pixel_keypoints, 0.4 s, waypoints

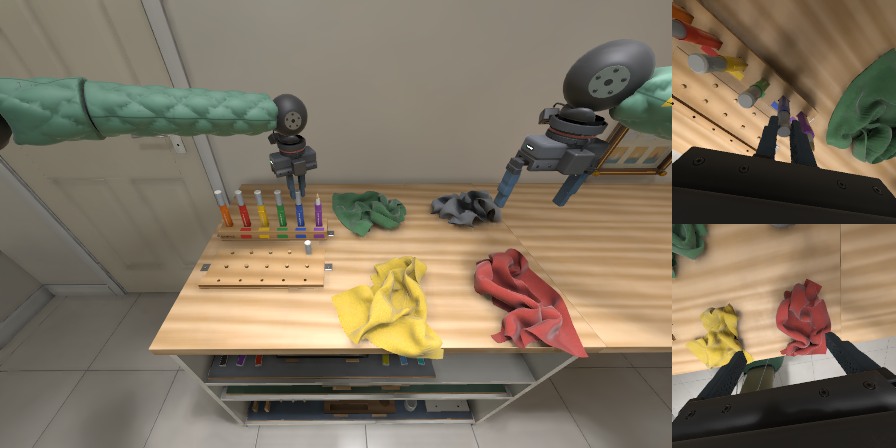R 383 -48 482, 0 77 64, 100 -2 2, 110. L -109 -88 694, 0 77 64, 87 -31 37, 17. Base. Camera 533, 0 -77 -64

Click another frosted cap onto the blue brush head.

R730372498 L457399511465457505458459514 B500500500
